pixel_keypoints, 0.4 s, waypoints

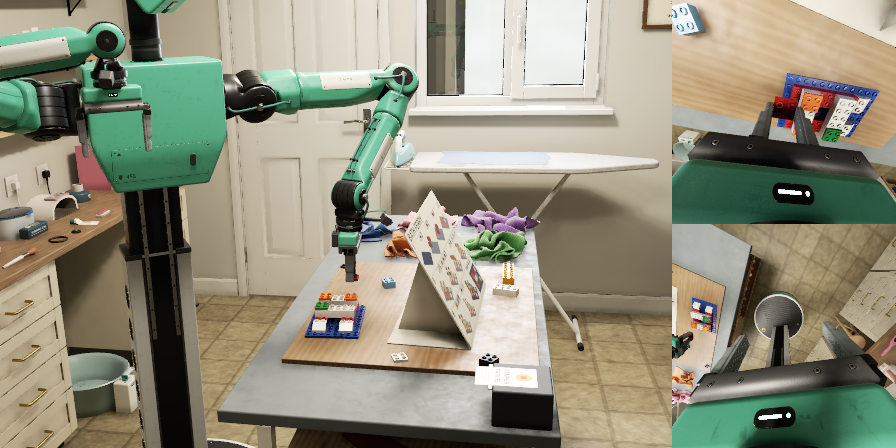R -435 -151 1538, 3 96 27, -92 13 -36, 110. L 38 129 1974, 2 96 28, -13 28 -95, 31. Base. Camera 1604, -3 -96 -27

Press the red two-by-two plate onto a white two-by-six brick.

R275294500315381500248390500 L509529454510604456512595452 B500500499
